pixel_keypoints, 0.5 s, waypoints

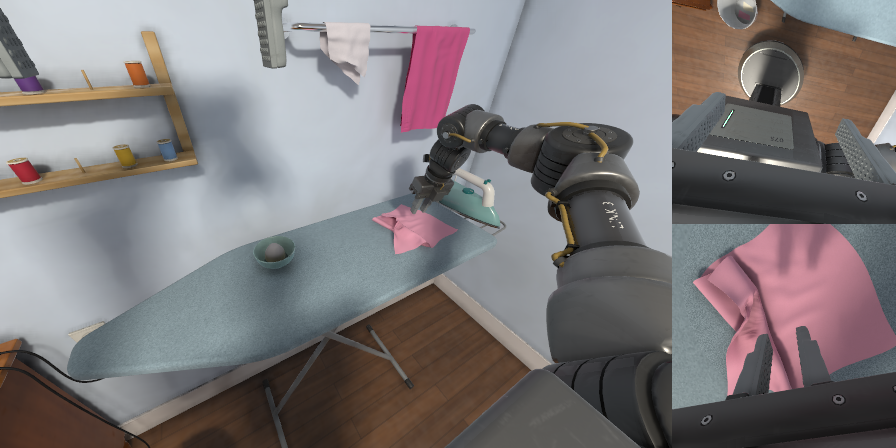R 263 -48 802, -13 64 76, 95 -15 29, 25. L -93 -94 133, 0 81 58, 88 -28 39, 110. Camera 1391, 0 -81 -58

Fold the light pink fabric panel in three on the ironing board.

R567442453551492450570493432 L136028495442232498151232499
